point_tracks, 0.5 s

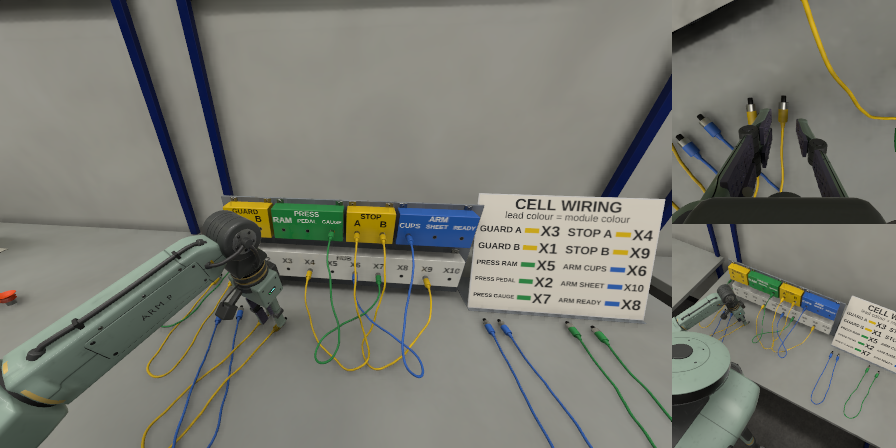R -146 211 515, 10 79 61, 87 23 -44, 30. Base. Camera 482, 0 -89 -46
0: (255.3, 281.9, 0.443)
1: (263.8, 310.3, 0.527)
2: (280.1, 319.3, 0.504)
base: (0.000, 0.000, 0.000)

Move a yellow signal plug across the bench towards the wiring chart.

0: (257.8, 289.8, 0.458)
1: (265.7, 316.8, 0.541)
2: (281.1, 326.3, 0.517)
